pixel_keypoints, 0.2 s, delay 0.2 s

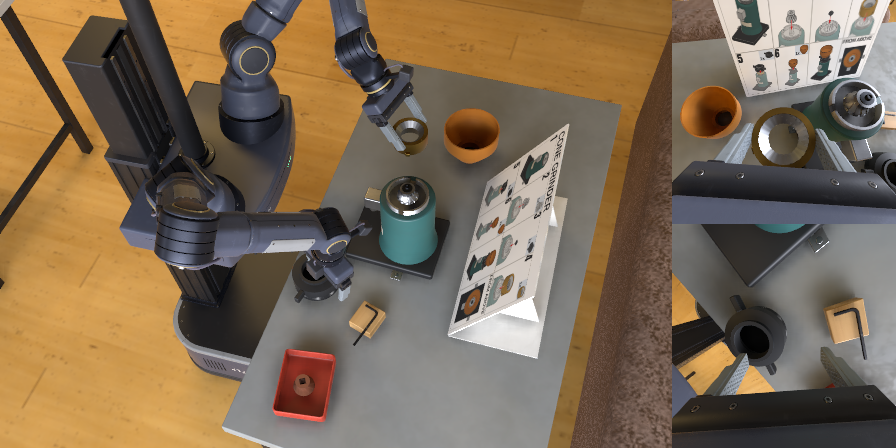R -17 116 1601, -2 46 89, 63 69 -35, 94. L 162 -202 1621, 54 69 47, -57 72 -40, 78. Base. Camera 1503, -9 -54 -84

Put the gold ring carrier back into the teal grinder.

R470507518464522519491578510 L545314452558404454584364450 B500500500
